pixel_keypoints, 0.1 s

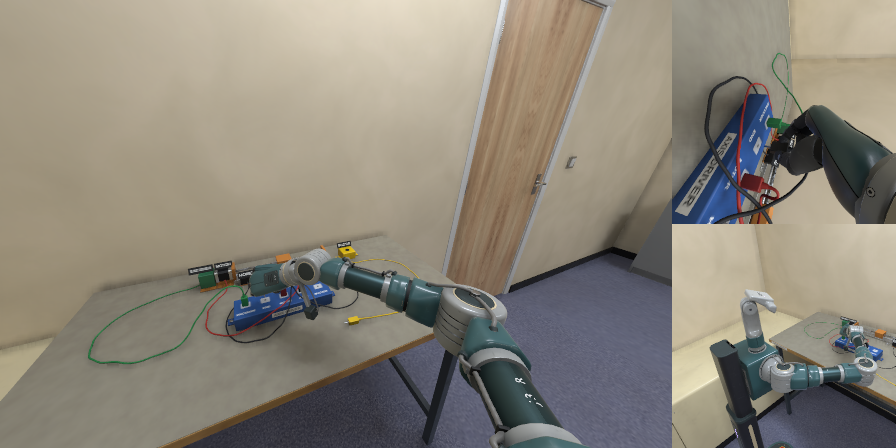R -211 192 654, -34 35 87, -92 9 -39, 3, tips 13 35 124, 16 61 126, 6 45 63, -10 43 56, -22 42 51. Base. Head -17 23. Camera 520, 0 -92 -39

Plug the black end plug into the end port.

R430589502430596499425597504t505532484i506466482m500500500r500500500l500500500 B500500500 E500499
